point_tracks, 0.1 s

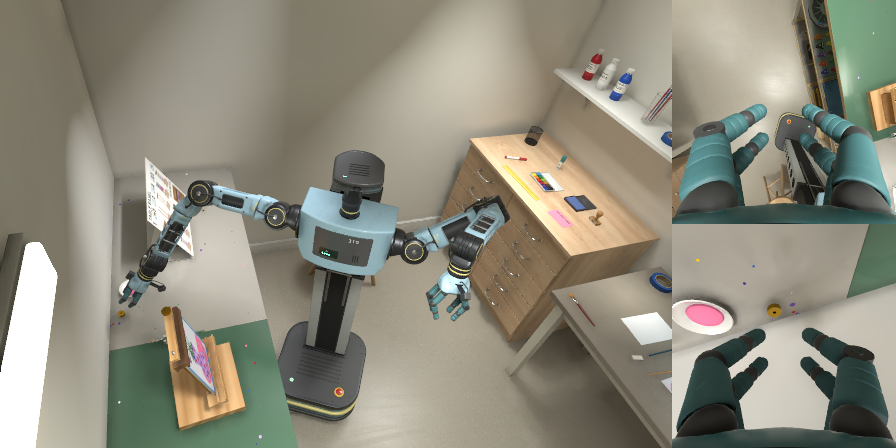R -784 278 1688, -63 66 40, 9 57 -81, 37, tips 18 -27 131, 19 27 131, -19 27 131, -19 -27 131. L 307 251 1278, -18 88 45, -98 -11 -17, 36, tips 19 26 131, 19 -26 131, -19 -26 131, -19 26 131. Base. Camera 1589, 12 -70 -70
0: (142.0, 277.1, 1.640)
1: (129.6, 291.4, 1.711)
2: (125.2, 302.1, 1.665)
3: (0.018, -0.027, 0.131)
4: (0.019, 0.027, 0.131)
5: (-0.019, 0.027, 0.131)
6: (-0.019, -0.027, 0.131)
10: (455.1, 276.2, 1.225)
11: (433.3, 309.9, 1.274)
12: (451.5, 311.5, 1.283)
13: (0.019, 0.026, 0.131)
14: (0.019, -0.026, 0.131)
15: (-0.019, -0.026, 0.131)
16: (-0.019, 0.026, 0.131)
base: (0.000, 0.000, 0.000)

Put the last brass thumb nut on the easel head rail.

0: (138.2, 281.9, 1.660)
1: (121.1, 294.5, 1.720)
2: (120.3, 306.3, 1.681)
4: (0.019, 0.026, 0.131)
10: (454.9, 276.3, 1.225)
11: (433.1, 310.0, 1.274)
12: (451.5, 311.5, 1.283)
14: (0.019, -0.027, 0.131)
15: (-0.019, -0.026, 0.132)
